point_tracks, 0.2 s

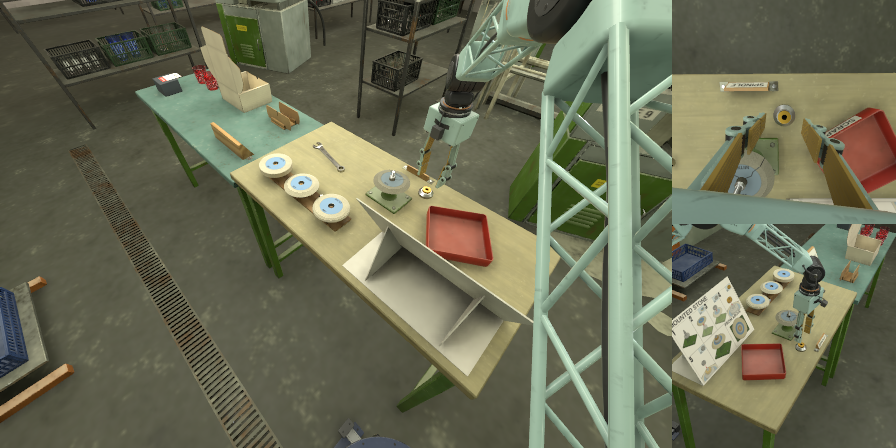R 341 -175 962, 1 63 77, 58 63 -52, 72. Camera 725, 0 -64 -77
0: (440.9, 144.8, 0.869)
1: (421.1, 166.9, 0.986)
2: (441.0, 180.8, 0.938)

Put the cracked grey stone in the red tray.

0: (440.0, 131.8, 0.832)
1: (415.7, 153.8, 0.959)
2: (444.9, 173.7, 0.890)
